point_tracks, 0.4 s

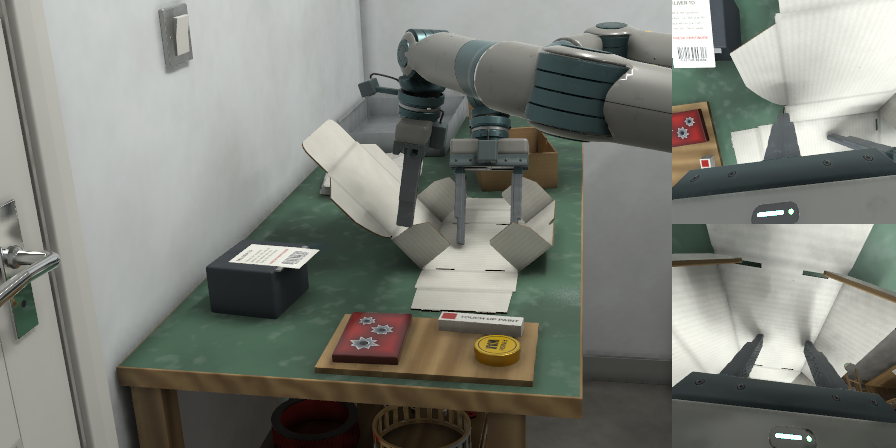R 253 23 1500, -5 99 -12, 97 2 -25, 76. L 109 -10 1405, -9 93 36, 24 -33 91, 0. Base. Camera 543, -7 -94 -32
0: (488.1, 166.4, 1.515)
1: (457.3, 236.2, 1.512)
2: (515.3, 237.4, 1.488)
10: (414.0, 143.5, 1.362)
11: (405.5, 214.8, 1.414)
12: (403.4, 218.9, 1.396)
base: (0.000, 0.000, 0.000)

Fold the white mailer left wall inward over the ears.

0: (488.4, 175.5, 1.519)
1: (458.2, 245.3, 1.518)
2: (516.0, 246.4, 1.494)
10: (449.2, 149.2, 1.351)
11: (435.1, 219.9, 1.405)
12: (433.3, 224.2, 1.387)
